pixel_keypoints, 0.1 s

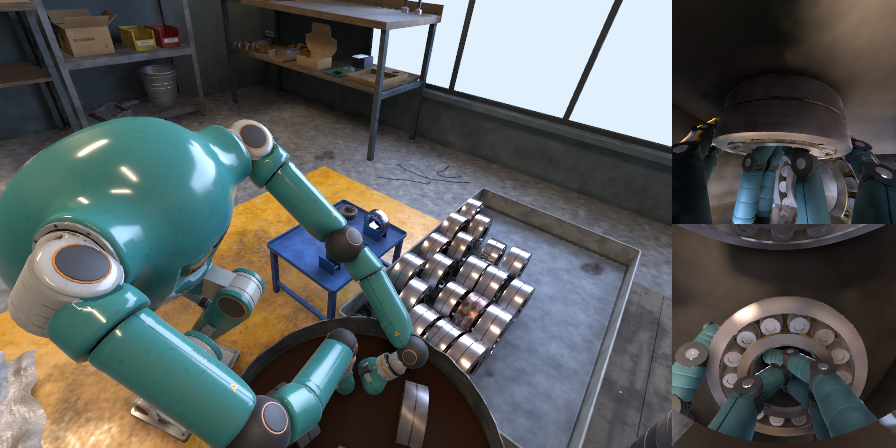R 2 452 917, -4 80 60, -67 -47 57, 0, tips 0 17 135, 12 -13 139, -12 -14 138. L 7 439 907, -74 59 33, 14 61 -78, 123, tips 0 69 146, 12 -70 146, -12 -71 146. Base. Camera 1114, 5 -80 -60

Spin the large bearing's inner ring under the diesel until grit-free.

R502724504500770497498754508t500515485i500484488m500487490 L539721493506791499499718488t500447499i500545503m500545503 B500500500
